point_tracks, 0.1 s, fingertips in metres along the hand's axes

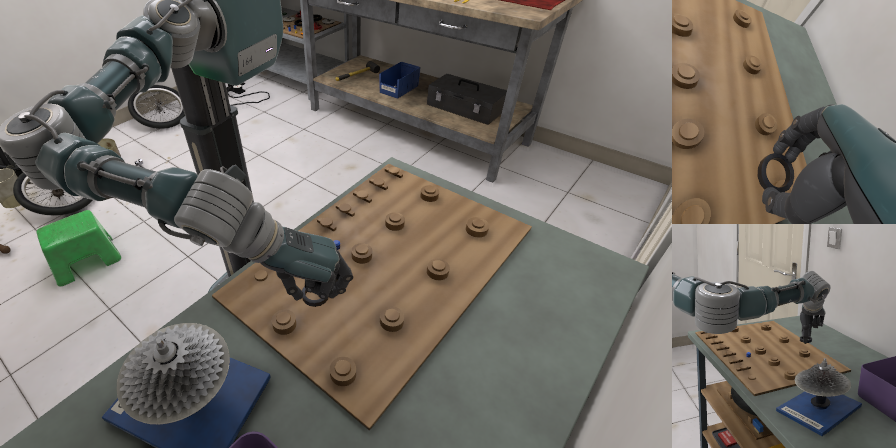R -32 99 663, 5 74 67, 98 -16 11, 35, tips 15 22 124, 24 72 125, 6 71 125, -10 43 56, -22 42 51. Base. Camera 653, -4 -74 -67
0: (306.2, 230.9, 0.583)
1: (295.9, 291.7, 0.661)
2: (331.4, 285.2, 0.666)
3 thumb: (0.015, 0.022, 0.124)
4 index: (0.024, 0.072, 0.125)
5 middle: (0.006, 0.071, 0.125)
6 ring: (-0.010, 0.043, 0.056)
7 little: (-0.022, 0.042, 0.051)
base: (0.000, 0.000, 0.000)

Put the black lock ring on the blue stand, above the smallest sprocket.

0: (269.2, 230.9, 0.551)
1: (267.7, 293.6, 0.630)
2: (295.2, 288.7, 0.634)
3 thumb: (0.016, 0.035, 0.121)
4 index: (0.023, 0.064, 0.123)
5 middle: (0.006, 0.064, 0.123)
6 ring: (-0.010, 0.044, 0.055)
7 little: (-0.021, 0.041, 0.052)
